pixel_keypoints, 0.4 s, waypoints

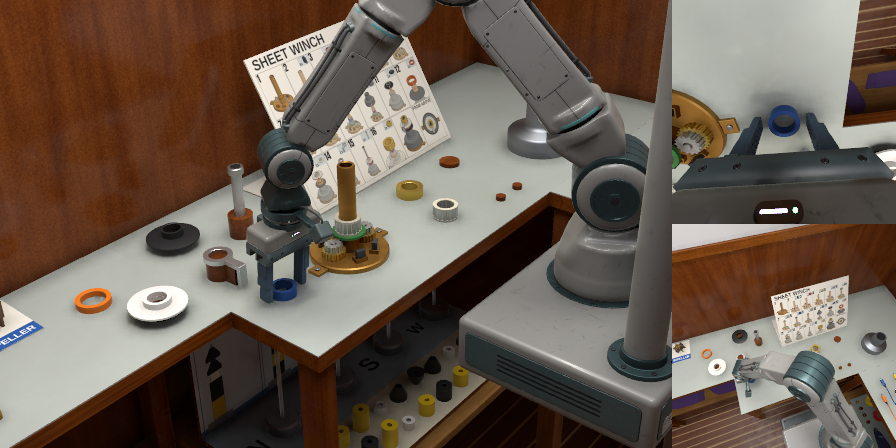R -81 94 1457, -4 83 55, -70 37 -61, 60. Base. Camera 806, -4 -87 -49

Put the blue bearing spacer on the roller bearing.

R423477528464570500427600500 B500500500
